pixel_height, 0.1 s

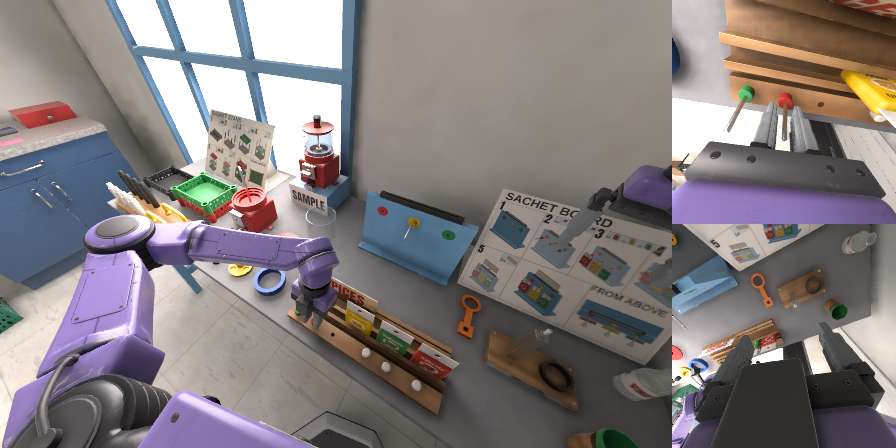R 407 262 209, 0 100 0, 71 0 -70, 94. L -58 559 242, -9 98 -15, 85 0 -52, 22. Base. Camera 607, 0 69 72, 100 0 0

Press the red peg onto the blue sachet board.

R610254345 L312319043500500500500 B500500500
